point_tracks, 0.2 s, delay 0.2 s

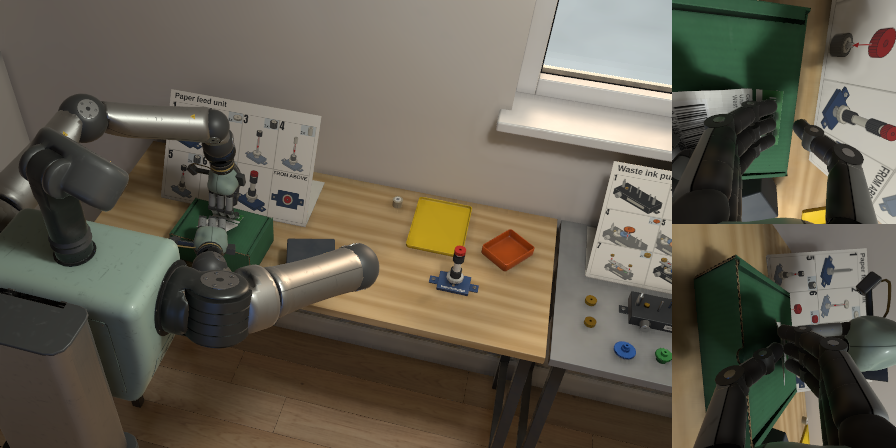R -307 11 1863, -14 -37 92, 16 -92 -35, 0, tips 0 -10 145, 23 2 145, 0 7 147, -23 7 146. L -271 -46 1950, 2 63 78, 33 -73 59, 19, tips 0 20 145, 23 -17 146, 0 -17 146, -23 -17 146. Base. Camera 1430, 2 -72 -69
0: (209.3, 247.1, 1.753)
1: (209.5, 231.2, 1.867)
2: (210.4, 223.7, 1.860)
3: (0.000, -0.010, 0.145)
4: (0.023, 0.002, 0.145)
5: (0.000, 0.007, 0.147)
6: (-0.023, 0.007, 0.146)
10: (223.3, 173.2, 1.857)
11: (232.6, 199.7, 1.962)
12: (226.3, 210.5, 1.939)
13: (0.000, 0.020, 0.145)
14: (0.023, -0.017, 0.146)
15: (0.000, -0.017, 0.146)
16: (-0.023, -0.017, 0.146)
base: (0.000, 0.000, 0.000)

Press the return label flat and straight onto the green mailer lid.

0: (209.4, 246.8, 1.753)
1: (209.3, 233.1, 1.869)
2: (210.6, 221.2, 1.858)
3: (0.000, -0.018, 0.145)
4: (0.023, 0.014, 0.146)
5: (0.000, 0.015, 0.147)
6: (-0.023, 0.015, 0.146)
10: (223.7, 176.7, 1.865)
11: (233.3, 201.9, 1.971)
12: (226.3, 214.3, 1.946)
14: (0.023, -0.022, 0.149)
15: (0.000, -0.022, 0.149)
16: (-0.023, -0.023, 0.148)
